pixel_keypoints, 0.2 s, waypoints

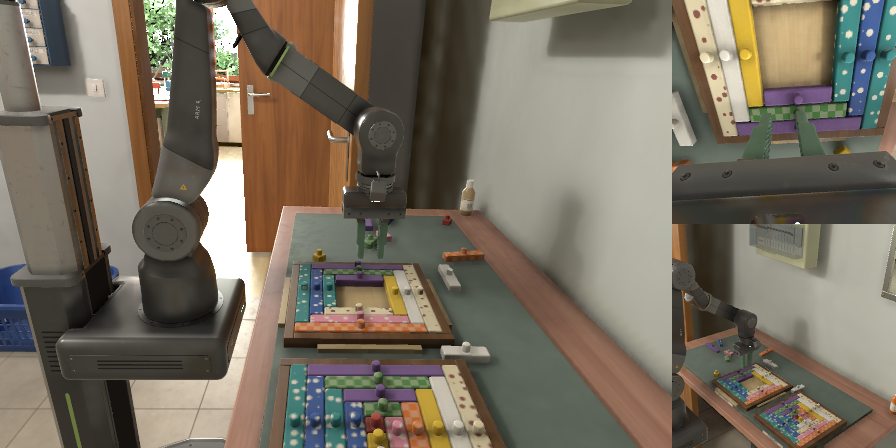R 65 51 817, -3 93 36, -100 -1 -7, 26. Base. Camera 427, 4 -93 -36

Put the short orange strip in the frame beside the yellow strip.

R557437522564526521541526520
